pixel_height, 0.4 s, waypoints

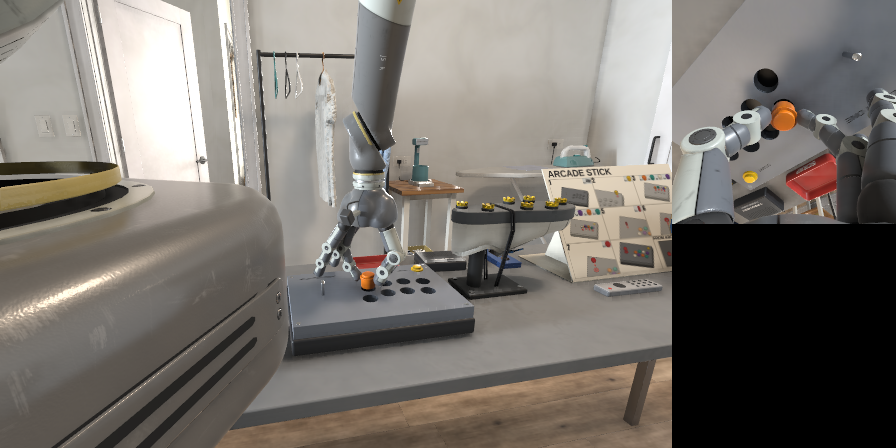R 60 282 637, 0 100 0, -85 0 53, 27, tips 0 -27 175, 30 99 175, 0 24 178, -30 99 175. Base. Camera 377, 0 27 96, 100 2 0

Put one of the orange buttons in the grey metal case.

R367277085500500500486t500503499i500500500m500496499r500500500
